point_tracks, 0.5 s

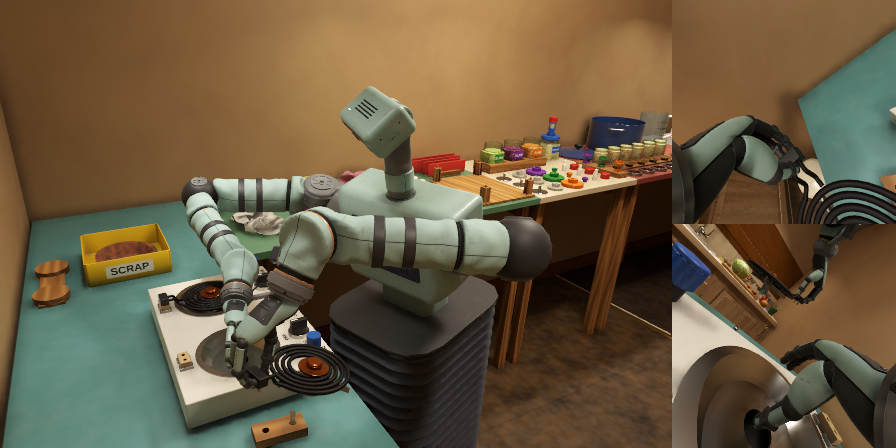R -186 255 955, 1 99 -14, 3 -14 -99, 71, tips 12 -2 105, 20 81 106, 6 81 105. L -108 204 700, 0 92 38, 69 -27 67, 13, tips 12 -29 104, 21 -55 105, 4 -55 106. Base. Camera 663, 1 -93 -37
0: (237.8, 294.1, 0.971)
1: (240.2, 355.3, 1.000)
2: (232.6, 361.5, 0.910)
3: (0.012, -0.002, 0.105)
4: (0.020, 0.081, 0.106)
5: (0.006, 0.081, 0.105)
10: (251.6, 295.1, 0.654)
11: (266.4, 365.1, 0.711)
12: (247.4, 376.3, 0.689)
13: (0.012, -0.029, 0.104)
14: (0.021, -0.055, 0.105)
15: (0.004, -0.055, 0.106)
base: (0.000, 0.000, 0.000)

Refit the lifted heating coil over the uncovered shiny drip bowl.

0: (229.1, 255.2, 0.978)
1: (232.2, 315.8, 1.013)
2: (222.7, 320.6, 0.923)
3: (0.012, -0.003, 0.104)
5: (0.006, 0.080, 0.105)
10: (211.6, 271.0, 0.725)
11: (229.0, 336.7, 0.779)
12: (217.2, 342.2, 0.768)
13: (0.015, -0.056, 0.091)
14: (0.020, -0.048, 0.103)
15: (0.005, -0.044, 0.103)
